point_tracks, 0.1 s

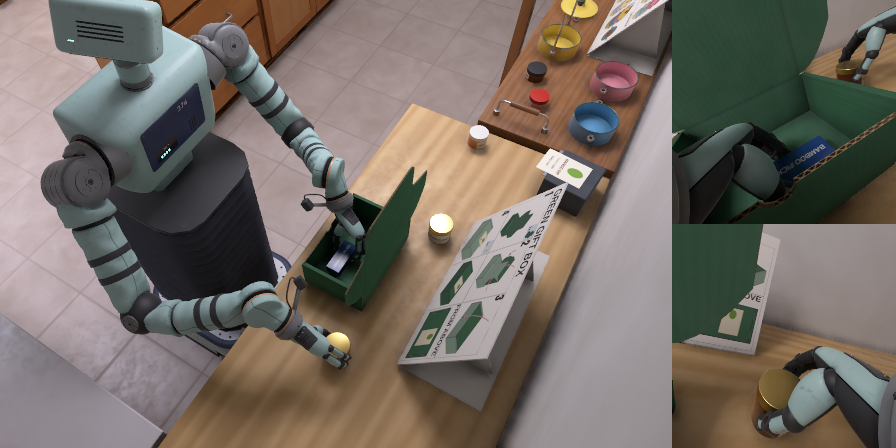R 3 260 1129, 52 30 80, 55 60 -58, 52, tips 13 7 105, 17 71 105, 4 72 105. L 24 69 1279, -20 78 59, -84 -44 31, 32, tips 13 -15 105, 17 -60 106, 3 -60 105. Base. Camera 1130, -4 -55 -84
0: (304.7, 338.3, 1.033)
1: (327.3, 333.4, 1.150)
2: (346.1, 358.3, 1.108)
3: (0.013, 0.007, 0.105)
4: (0.017, 0.071, 0.105)
5: (0.004, 0.072, 0.105)
10: (355.8, 212.1, 1.208)
11: (335.8, 246.9, 1.287)
12: (354.1, 256.9, 1.271)
13: (0.013, -0.015, 0.105)
14: (0.017, -0.060, 0.106)
15: (0.003, -0.060, 0.105)
base: (0.000, 0.000, 0.000)

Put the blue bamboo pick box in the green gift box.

0: (304.7, 338.5, 1.032)
1: (329.1, 336.0, 1.145)
2: (344.1, 355.8, 1.112)
3: (0.013, 0.019, 0.104)
4: (0.018, 0.065, 0.105)
5: (0.003, 0.067, 0.104)
10: (355.6, 212.6, 1.209)
11: (335.3, 247.0, 1.288)
12: (354.4, 257.4, 1.271)
13: (0.013, -0.013, 0.105)
14: (0.017, -0.060, 0.105)
15: (0.003, -0.062, 0.105)
